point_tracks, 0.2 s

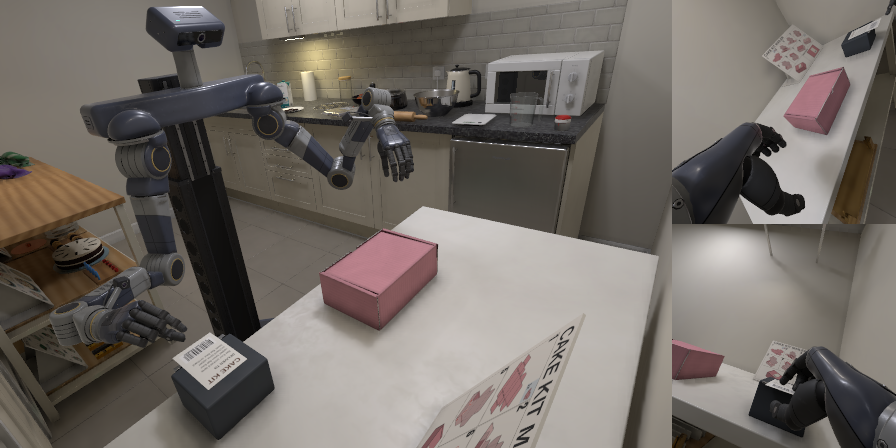R -294 201 705, 91 39 11, 34 -60 -72, 14, tips 15 26 124, 15 67 126, 6 44 75, -10 40 66, -22 39 59. L 158 -140 1073, 15 95 29, -20 -25 95, 72, tips 15 -3 124, 21 -90 125, 4 -91 125, -13 -91 122, -27 -93 108. Base. Camera 546, -11 -89 -45
0: (114.9, 307.0, 0.693)
1: (177.2, 334.4, 0.718)
2: (177.9, 327.2, 0.693)
3: (0.015, 0.026, 0.124)
4: (0.015, 0.067, 0.126)
5: (0.006, 0.044, 0.075)
6: (-0.010, 0.040, 0.066)
7: (-0.022, 0.039, 0.059)
10: (386.1, 130.6, 1.038)
11: (385.3, 171.6, 1.116)
12: (396.5, 175.8, 1.029)
13: (0.015, -0.003, 0.124)
14: (0.021, -0.090, 0.125)
15: (0.004, -0.091, 0.125)
16: (-0.013, -0.091, 0.122)
17: (-0.027, -0.093, 0.108)
base: (0.000, 0.000, 0.000)

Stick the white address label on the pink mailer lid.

0: (116.8, 308.6, 0.689)
1: (179.4, 336.3, 0.714)
2: (180.3, 329.0, 0.689)
4: (0.015, 0.068, 0.125)
7: (-0.021, 0.039, 0.060)
10: (386.1, 130.6, 1.038)
11: (385.3, 171.5, 1.116)
12: (396.5, 175.8, 1.029)
14: (0.021, -0.091, 0.126)
15: (0.004, -0.090, 0.125)
